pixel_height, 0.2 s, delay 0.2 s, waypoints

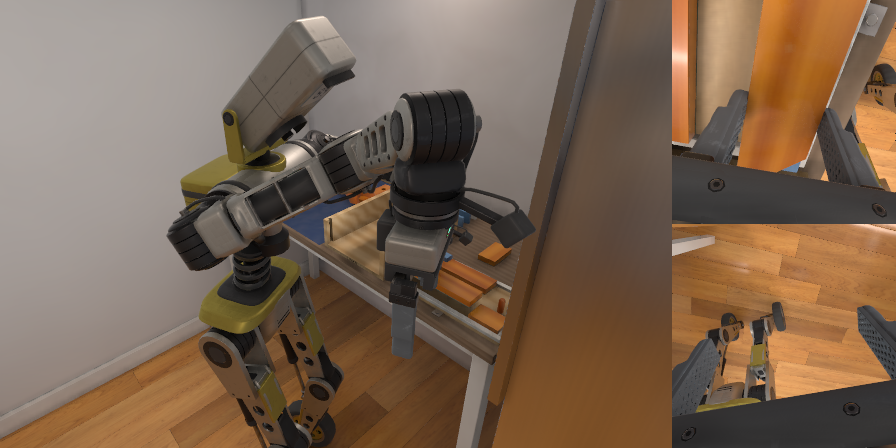R 80 321 360, 0 100 0, -40 0 -92, 110. L 230 681 910, 0 100 1, -75 0 -66, 55. Base. Camera 748, -2 50 87, 100 4 0

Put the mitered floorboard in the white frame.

R416307427 L429276046500501500490 B501500500
